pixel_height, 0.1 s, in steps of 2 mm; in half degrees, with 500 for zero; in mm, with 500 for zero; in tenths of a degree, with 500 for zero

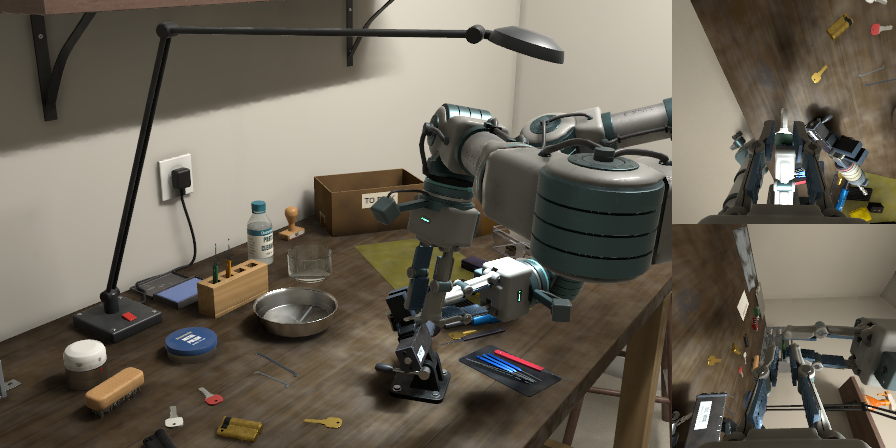R 135 425 883, -86 1 -50, 0 -100 -1, 14. L 108 410 865, -19 98 -11, -50 0 87, 23. Base. Camera 1471, 0 33 94, 100 1 0

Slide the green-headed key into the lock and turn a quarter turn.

R441307523500500500486 L423302531500500500494 B500500500
